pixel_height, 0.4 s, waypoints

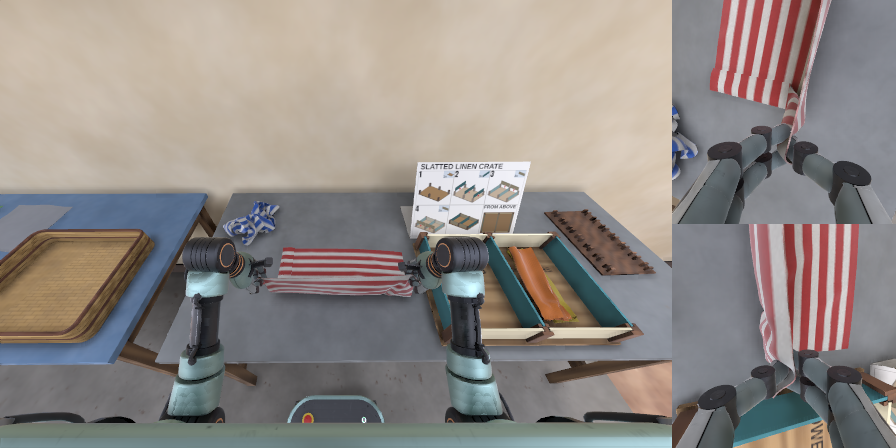R 220 590 316, -10 95 29, 0 -29 96, 0, tips 0 -4 145, 12 4 148, -12 4 147. L -221 590 316, 10 95 29, 17 27 -95, 0, tips 0 5 145, 12 -2 147, -12 0 146. Base. Head 0 48. Camera 727, 0 74 67, 100 0 0

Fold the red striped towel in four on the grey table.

R412250194513500500500t500529480i500473484m500475486 L258250195514502501501t500471480i500523485m500523486 B500500500
